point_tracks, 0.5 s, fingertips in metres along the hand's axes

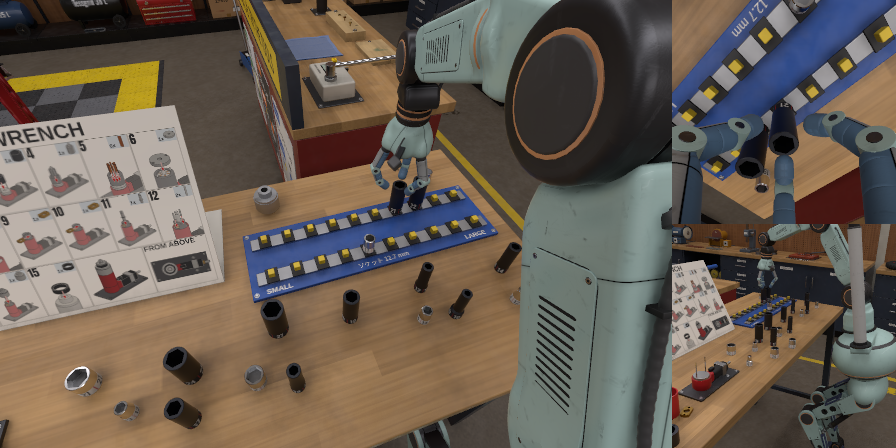R 132 -88 673, 0 65 76, -59 -61 52, 39, tips 0 -28 146, 24 13 146, -23 13 146. Base. Camera 566, 0 -66 -76
0: (408.2, 131.6, 0.581)
1: (408.0, 188.9, 0.657)
2: (388.4, 173.4, 0.688)
3 thumb: (0.000, -0.028, 0.146)
4 index: (0.024, 0.013, 0.146)
5 middle: (-0.023, 0.013, 0.146)
base: (0.000, 0.000, 0.000)

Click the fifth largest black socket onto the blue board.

0: (386.8, 174.7, 0.511)
1: (392.3, 235.3, 0.584)
2: (366.1, 212.2, 0.620)
3 thumb: (0.000, -0.034, 0.146)
4 index: (0.029, 0.016, 0.146)
5 middle: (-0.029, 0.017, 0.146)
